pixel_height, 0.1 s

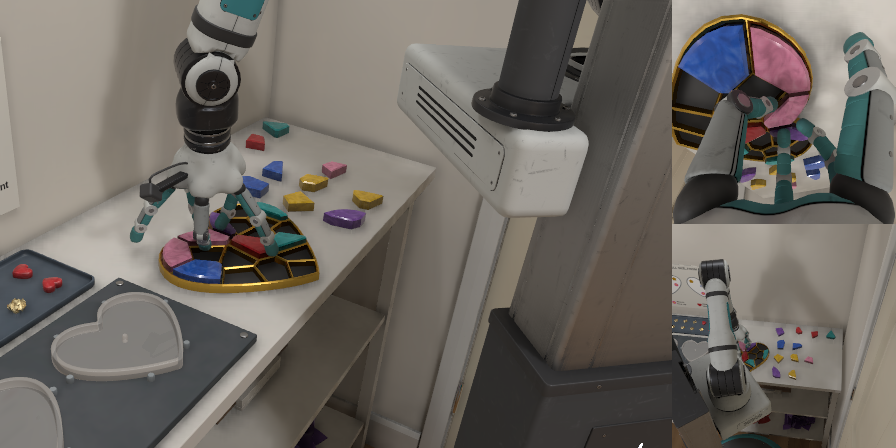R -122 502 851, 1 98 18, 0 -18 98, 34, tips 0 -26 147, 94 -30 143, 14 20 147, -14 20 147, -94 -31 143. Base. Camera 535, 6 48 87, 99 -12 0

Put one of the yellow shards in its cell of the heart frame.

R207227034500500500517t500491500i513495491m506507500r494508500l488496492 B500500500
